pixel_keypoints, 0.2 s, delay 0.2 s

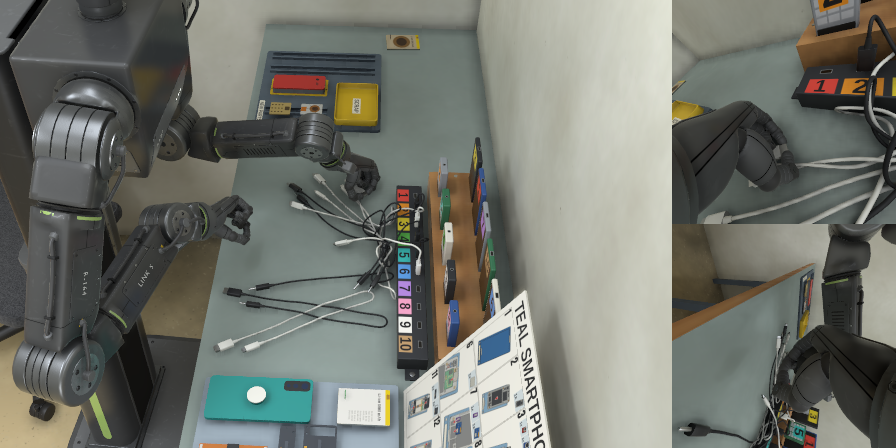R -153 18 1453, 74 45 49, -3 -71 71, 0, tips 14 33 90, 16 42 91, 5 37 57, -8 35 50, -18 33 46. L 58 -55 1623, 12 84 53, -70 45 -55, 3, tips 14 -27 90, 15 -49 91, 6 -36 62, -8 -34 55, -18 -33 50. Base. Camera 1109, 0 -71 -71

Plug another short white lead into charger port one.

R361467500t500501499i501498498m500500499r500500500l500500500 L525381500528462501533457498t501494498i501506497m500500495r500500497l501500498 B500500500
